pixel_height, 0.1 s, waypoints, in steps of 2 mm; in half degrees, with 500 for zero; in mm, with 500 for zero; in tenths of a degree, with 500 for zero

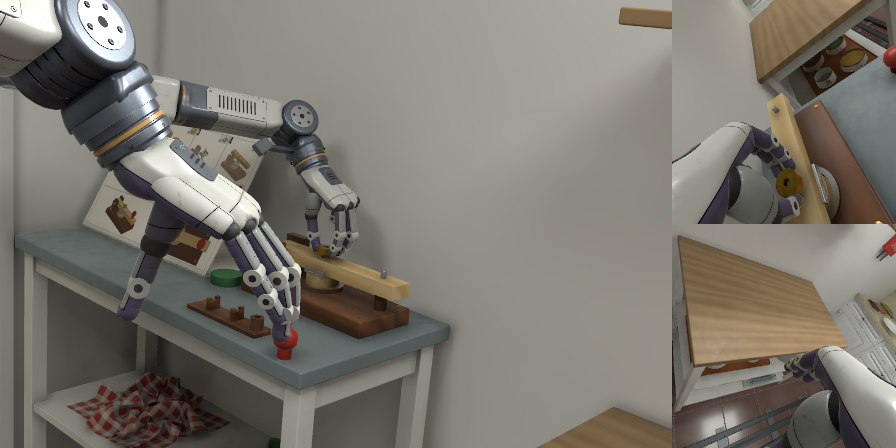R -80 248 680, 0 100 0, 100 0 1, 96, tips 15 -12 123, 21 106 124, 4 106 125, -13 107 122, -28 104 102. L 20 426 1537, 1 100 0, -79 0 61, 23, tips 16 -27 124, 24 -65 125, 6 -65 125, -10 -42 56, -22 -42 51. Base. Camera 1409, 2 24 97, 100 -8 0

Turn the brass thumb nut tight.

R204310580 L325246492500499501486t501482494i498509497m500507497r500501501l500500500 B500500500
